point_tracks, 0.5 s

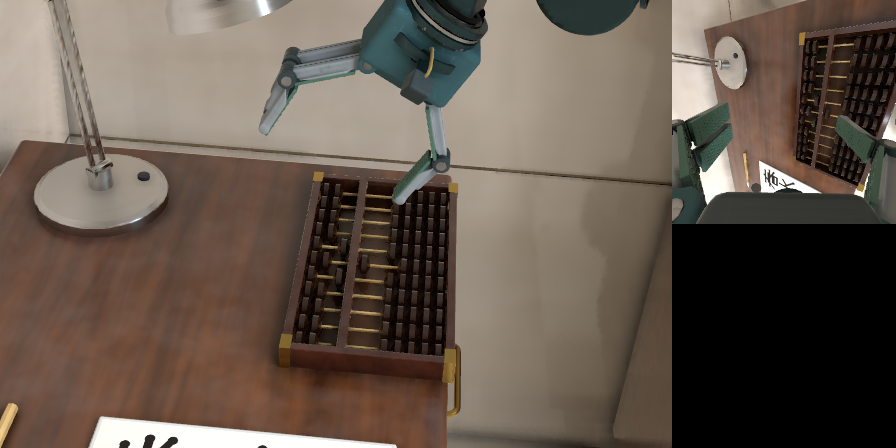R -4 -74 1268, -53 65 54, 84 48 25, 164. Camera 830, 4 -81 -59
0: (391.2, 81.5, 1.204)
1: (262.3, 116.9, 1.245)
2: (399.0, 197.6, 1.291)

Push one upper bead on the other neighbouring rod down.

0: (442.9, 71.3, 1.182)
1: (311.0, 109.9, 1.226)
2: (449.9, 190.1, 1.269)
